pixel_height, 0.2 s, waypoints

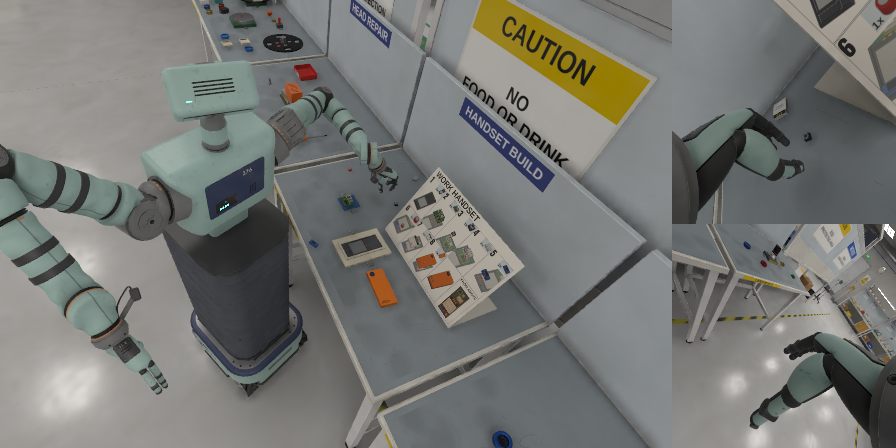R -335 834 287, 0 100 1, 74 1 -68, 81, tips 13 -10 103, 18 89 104, 3 90 105. L 267 957 1021, 0 100 0, -95 0 -31, 16, tips 13 -20 105, 13 -59 106, 5 -37 62. Base. Camera 1041, 6 75 66, 100 -8 0

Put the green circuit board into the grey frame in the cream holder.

R146366210499500499500 L384187087499500499501t500500500i500500500m500500500 B450500500
